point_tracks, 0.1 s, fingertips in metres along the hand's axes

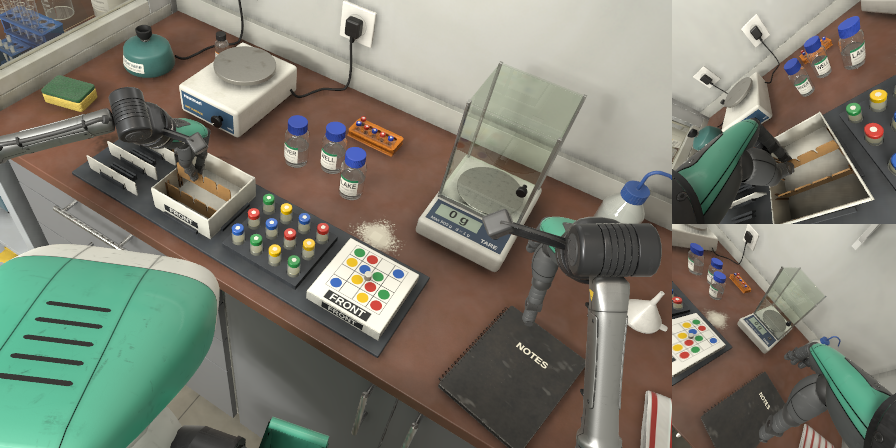R 258 72 741, -7 65 76, 30 -71 64, 96, tips 15 -12 123, 21 106 124, 4 106 125, -13 107 122, -28 104 102. L -256 -96 1045, -6 66 75, -43 66 -61, 0, tips 15 -39 125, 17 -51 125, 6 -45 64, -10 -42 58, -22 -41 52. Base. Camera 1724, 8 -65 -76
0: (568.0, 218.0, 0.650)
1: (529.0, 314.6, 0.704)
2: (536.1, 245.8, 0.778)
3 thumb: (0.015, -0.012, 0.123)
4 index: (0.021, 0.106, 0.124)
5 middle: (0.004, 0.106, 0.125)
6 ring: (-0.013, 0.107, 0.122)
7 little: (-0.028, 0.104, 0.102)
10: (186.7, 118.6, 0.954)
11: (192.2, 173.9, 1.038)
12: (198.6, 167.3, 1.051)
13 thumb: (0.015, -0.039, 0.125)
14 index: (0.017, -0.051, 0.125)
15 middle: (0.006, -0.045, 0.064)
16 ring: (-0.010, -0.042, 0.058)
17 little: (-0.022, -0.041, 0.052)
base: (0.000, 0.000, 0.000)

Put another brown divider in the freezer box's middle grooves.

0: (567.9, 217.9, 0.650)
1: (528.9, 314.5, 0.704)
2: (535.9, 245.7, 0.778)
10: (187.3, 123.1, 0.962)
11: (192.7, 177.6, 1.046)
12: (199.0, 171.0, 1.058)
13 thumb: (0.018, -0.051, 0.121)
14 index: (0.018, -0.046, 0.124)
16 ring: (-0.010, -0.043, 0.057)
17 little: (-0.021, -0.041, 0.052)
